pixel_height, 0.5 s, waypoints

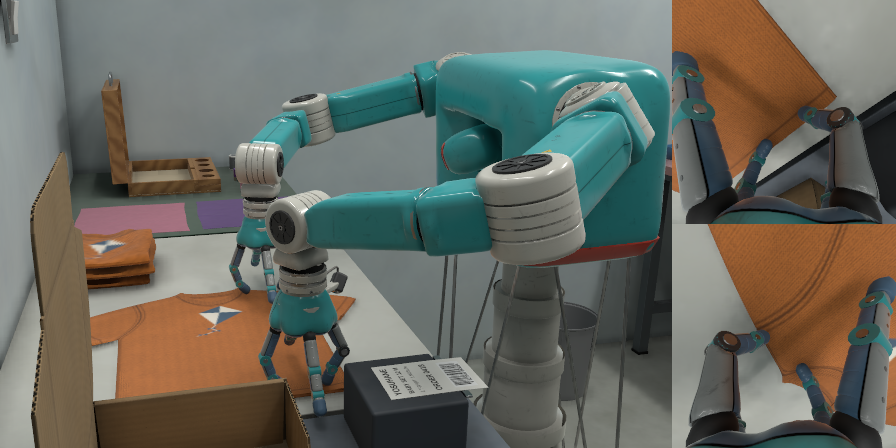R -125 465 1196, 0 100 -1, -97 0 -25, 45, tips 0 -30 123, 95 0 110, 0 29 123, -95 0 110. L -41 466 862, 0 100 0, 97 0 25, 45, tips 0 29 123, 96 0 109, 0 -29 123, -93 0 112. Base. Camera 484, 0 28 96, 100 0 0

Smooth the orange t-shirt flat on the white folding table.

R262287015500500500499t500499500i502500499m500500500r498500499 L303381015500500500501t500500501i499500500m500500500r497500497 B500500500
